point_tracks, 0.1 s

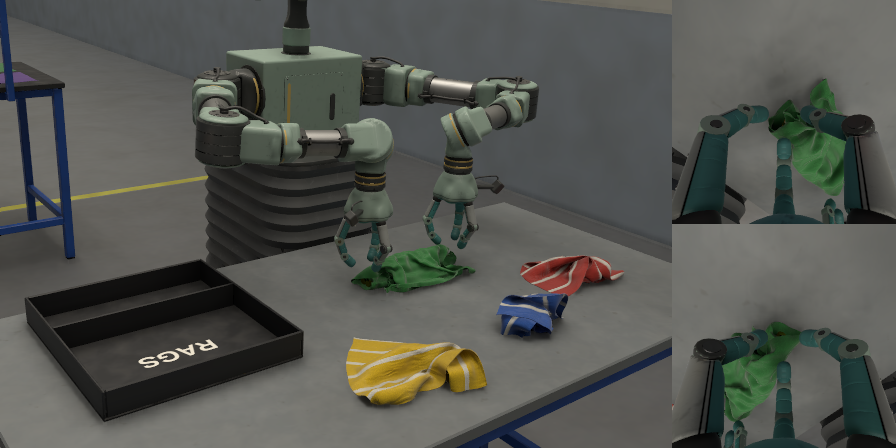R 60 70 1556, -3 94 35, -60 -30 75, 41, tips 0 -29 146, 25 14 146, -25 14 146. L 247 30 1690, -4 94 34, 60 29 -75, 42, tips 0 30 146, 24 -14 146, -25 -15 146. Base. Camera 655, 4 -94 -34
0: (368.0, 200.9, 1.514)
1: (375.1, 263.8, 1.533)
2: (355.6, 253.5, 1.579)
3: (0.000, -0.029, 0.146)
4: (0.025, 0.014, 0.146)
5: (-0.025, 0.014, 0.146)
10: (455.3, 183.4, 1.649)
11: (460.7, 241.5, 1.667)
12: (440.3, 232.6, 1.713)
13: (0.000, 0.030, 0.146)
14: (0.024, -0.014, 0.146)
15: (-0.025, -0.015, 0.146)
base: (0.000, 0.000, 0.000)

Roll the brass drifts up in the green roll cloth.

0: (362.7, 195.9, 1.491)
1: (369.8, 259.7, 1.510)
2: (350.4, 249.6, 1.555)
3: (0.000, -0.029, 0.147)
4: (0.025, 0.014, 0.147)
5: (-0.024, 0.014, 0.147)
10: (466.3, 176.0, 1.651)
11: (470.7, 233.8, 1.671)
12: (451.6, 225.8, 1.713)
13: (0.000, 0.027, 0.145)
14: (0.020, -0.012, 0.145)
15: (-0.022, -0.013, 0.145)
